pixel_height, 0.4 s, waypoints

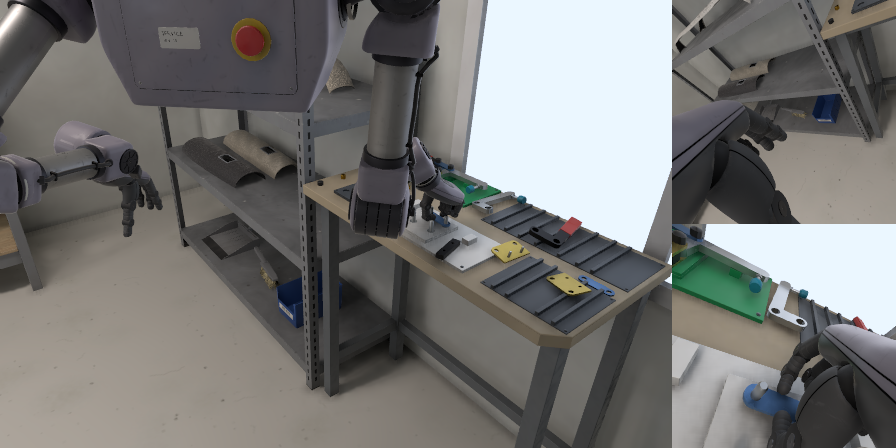R 253 613 1115, -2 99 11, 94 -2 34, 8, tips 15 29 109, 22 59 111, 5 45 63, -12 43 56, -28 40 51. L -405 512 942, 0 100 0, -15 0 -99, 96, tips 15 12 123, 26 -105 124, 5 -106 125, -16 -106 122, -40 -102 103. Base. Camera 628, 0 49 87, 100 0 0

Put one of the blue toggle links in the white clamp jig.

R438218015500500500503t499498500i500503500m500500500r500500501l500500500 L141216116501501500500 B500500500
